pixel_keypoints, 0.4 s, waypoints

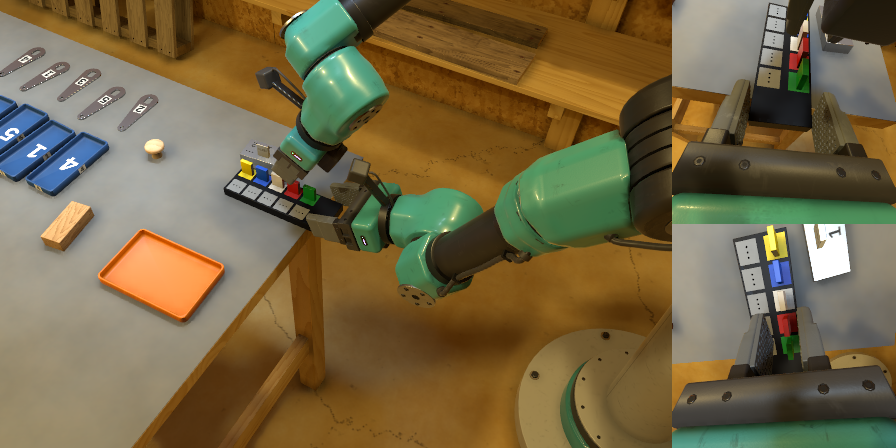R -65 -89 923, -42 38 82, 48 -67 56, 26. L -9 -21 925, -82 -13 56, 49 -67 56, 60. Camera 1545, 0 -64 -77

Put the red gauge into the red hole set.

R473299474423402459460337495 L537507488483465488457510496
